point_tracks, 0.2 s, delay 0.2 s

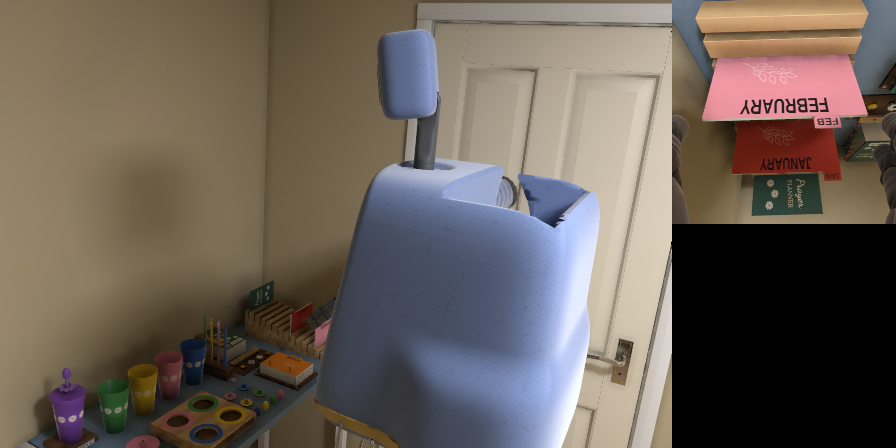R -33 343 2179, -60 63 49, -54 12 -83, 152, tips 0 -95 175, 15 94 176, -15 94 176. Base. Camera 1034, 6 -96 -26
0: (345.8, 296.9, 2.120)
1: (338.5, 309.5, 2.250)
2: (312.7, 321.3, 2.107)
3: (0.000, -0.095, 0.175)
4: (0.015, 0.094, 0.176)
5: (-0.015, 0.094, 0.176)
base: (0.000, 0.000, 0.000)

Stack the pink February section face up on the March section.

0: (343.7, 300.7, 2.126)
1: (336.6, 313.0, 2.257)
2: (310.7, 324.9, 2.114)
5: (-0.015, 0.094, 0.177)
